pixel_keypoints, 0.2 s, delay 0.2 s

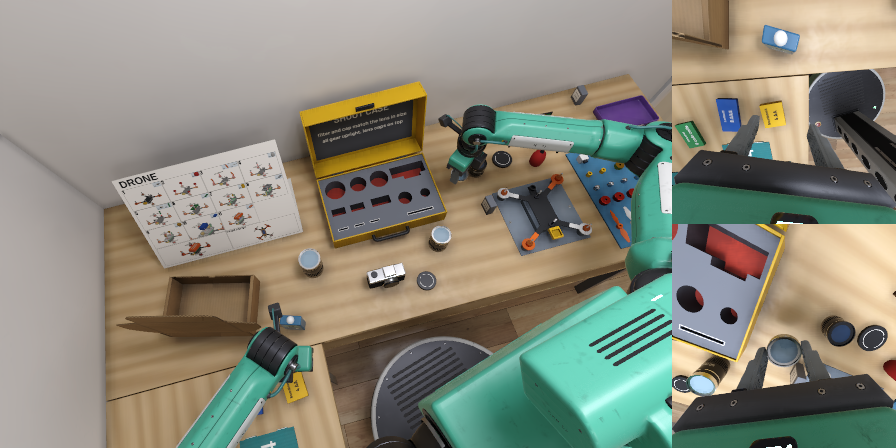R 344 -143 1119, 8 40 91, 65 -72 26, 46. L -96 313 907, 8 40 91, 100 -3 -7, 66. Base. Camera 1097, -8 -40 -91

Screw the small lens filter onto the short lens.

R656357525638405524649385521 L446698500 B500500500
